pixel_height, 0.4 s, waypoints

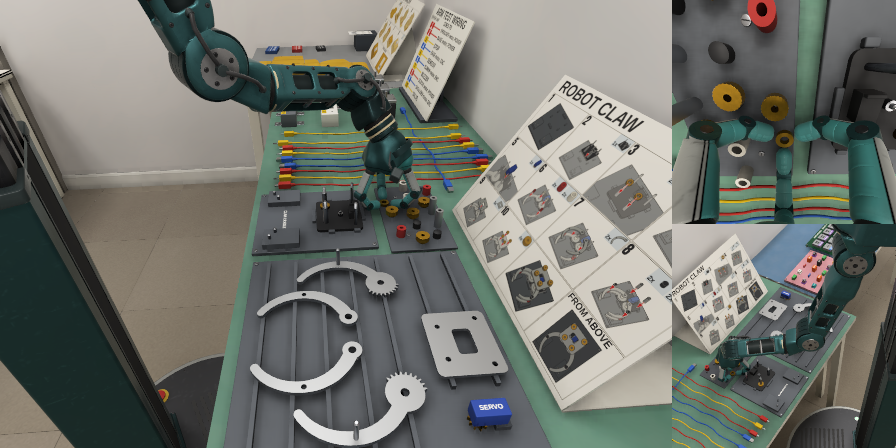R 92 448 688, 0 100 0, -89 0 45, 26, tips 0 -22 137, 19 11 136, -18 11 136. Base. Camera 446, -1 58 81, 100 2 0

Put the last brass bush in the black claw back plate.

R383204000500500500490t500505500i496498500m504498500 B500500500
